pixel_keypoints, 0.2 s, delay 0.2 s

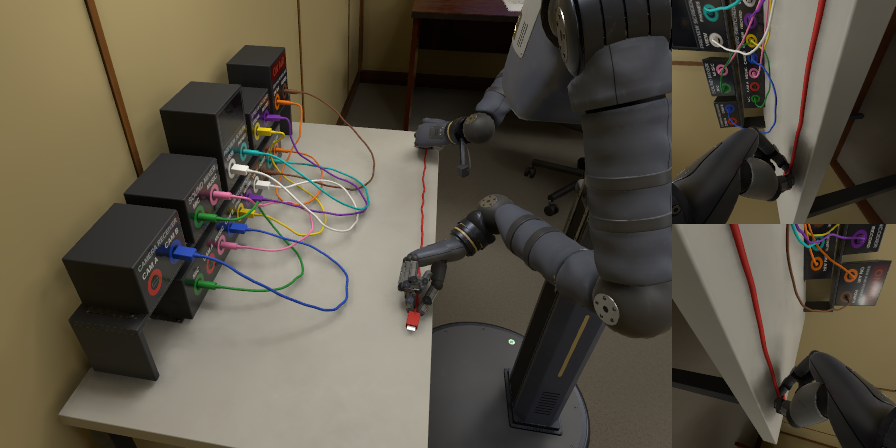R 252 -215 1351, 10 6 99, -98 -15 11, 0, tips 14 38 124, 16 56 125, 7 44 66, -10 40 58, -21 40 52. L 146 150 881, -24 96 -16, 96 21 -18, 0, tips 14 -38 125, 16 -56 126, 7 -43 74, -10 -40 66, -21 -39 59. Base. Camera 673, 0 -79 -61

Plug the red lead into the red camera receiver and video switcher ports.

R593369502594384501584383502t502509497i502492497m500501498r500501499l500501499 L592527500585624500572619501t502486496i503514495m500500495r500500495l501500496
